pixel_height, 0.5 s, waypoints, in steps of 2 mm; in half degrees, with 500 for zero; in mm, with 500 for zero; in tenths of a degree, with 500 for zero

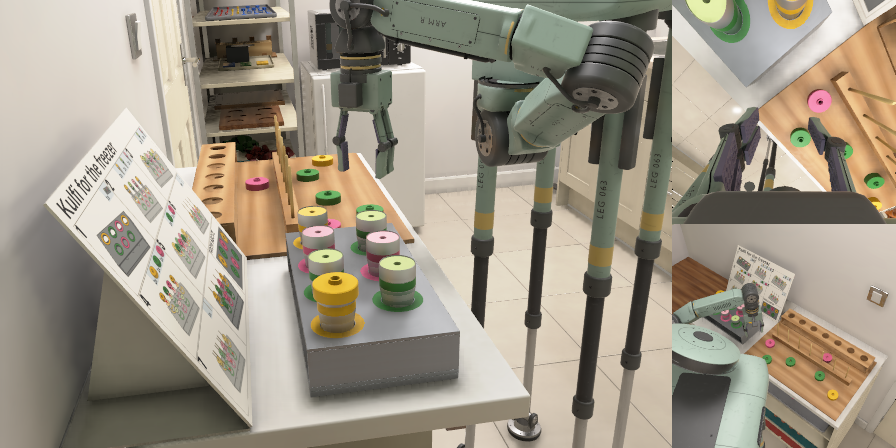R 32 291 984, 0 100 -1, -87 0 50, 63. Base. Camera 1296, -2 37 93, 100 4 0

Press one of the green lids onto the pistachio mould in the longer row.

R367160490501503499500 B500500500
